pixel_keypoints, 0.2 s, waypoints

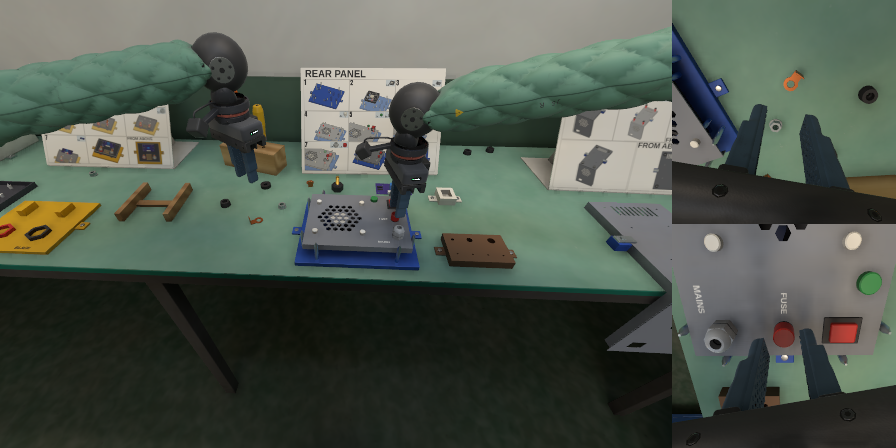R 135 -38 620, 0 75 66, -17 -65 74, 28. L -192 -109 606, 0 75 66, -79 -41 46, 30. Base. Head 3 41. Camera 469, 0 -75 -66

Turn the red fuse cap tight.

R573381470568469473560450474 L397340500 B500500500 E501500
